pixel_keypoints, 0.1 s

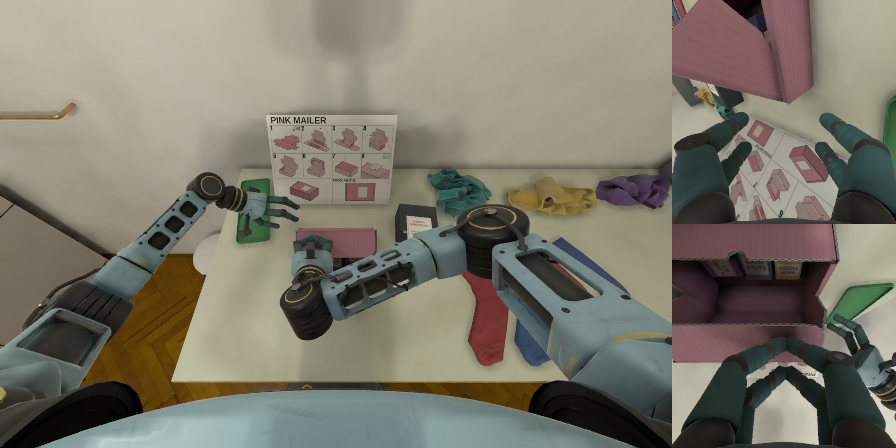R -51 52 577, -3 -36 93, -100 3 -2, 0, tips 19 -2 129, 19 7 130, -19 6 130, -19 -3 130. L -150 -22 704, 68 26 68, -73 22 64, 73, tips 19 45 131, 19 -44 131, -19 -45 131, -19 44 132. Base. Head 0 54. Camera 1466, 0 -58 -81

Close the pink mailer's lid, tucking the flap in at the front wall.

R475572503482531502474531502t500521486i500467477m500468476r500532475 L425463549454486537471477513t500500500i500500500m500500500r500500499 B500500500
